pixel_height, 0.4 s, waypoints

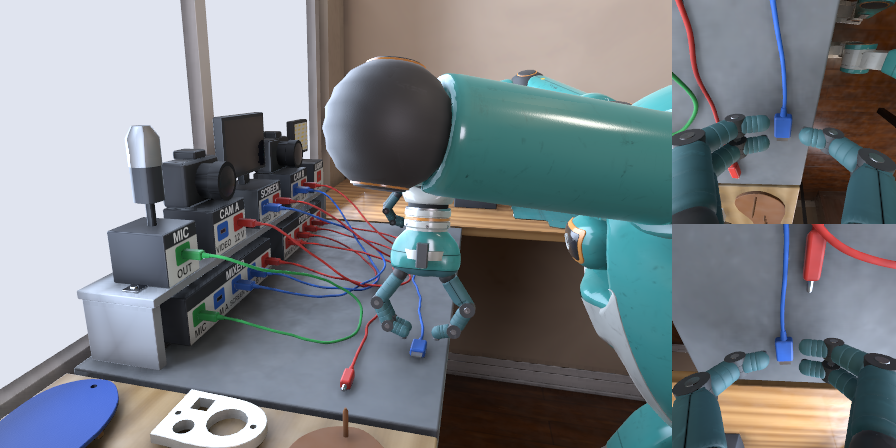R 178 327 1146, 4 98 19, -99 1 15, 28, tips 0 -23 130, 12 22 130, -12 22 131. L 110 327 595, -5 98 -18, 96 0 -29, 28, tips 0 23 130, 12 -21 130, -12 -22 131. Base. Camera 346, 0 27 96, 100 1 0

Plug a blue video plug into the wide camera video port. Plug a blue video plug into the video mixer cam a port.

R409231002500500500501t500500500i500500500m500501500 L419348002500500500501t500500500i500499500m500500500 B500500500
